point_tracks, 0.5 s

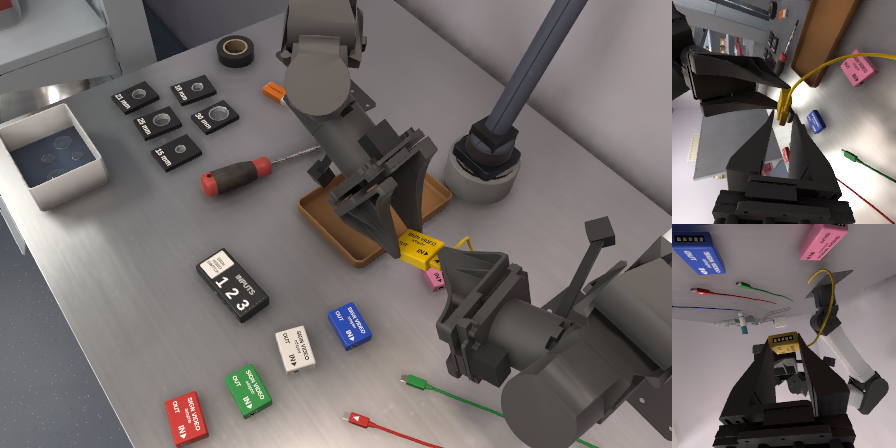R 73 17 650, 63 78 5, 68 -58 44, 34. L 118 41 610, -69 -28 66, 28 74 61, 25. Camera 656, 4 -59 -81
0: (333.0, 152.4, 0.644)
1: (385.8, 253.4, 0.638)
2: (417.2, 224.1, 0.662)
10: (561.0, 307.2, 0.530)
11: (453.9, 278.0, 0.624)
12: (447.0, 247.1, 0.596)

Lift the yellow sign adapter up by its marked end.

0: (333.1, 152.3, 0.644)
1: (388.8, 250.5, 0.640)
2: (414.4, 226.7, 0.660)
10: (550.1, 304.7, 0.538)
11: (445.8, 273.9, 0.630)
12: (439.5, 243.2, 0.602)
